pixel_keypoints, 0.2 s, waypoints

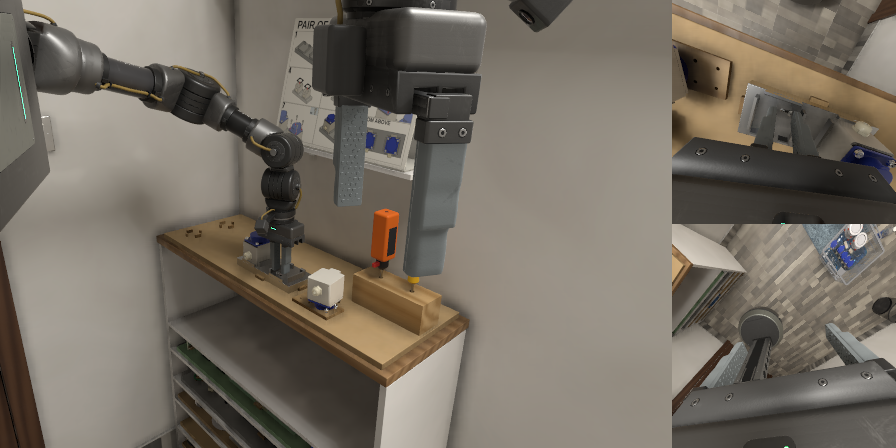R 29 -5 310, -5 93 35, 32 35 -88, 110. L -135 104 1158, -5 93 35, -80 -25 55, 22. Base. Camera 570, 5 -93 -35

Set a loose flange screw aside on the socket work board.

R560189500 L444495502
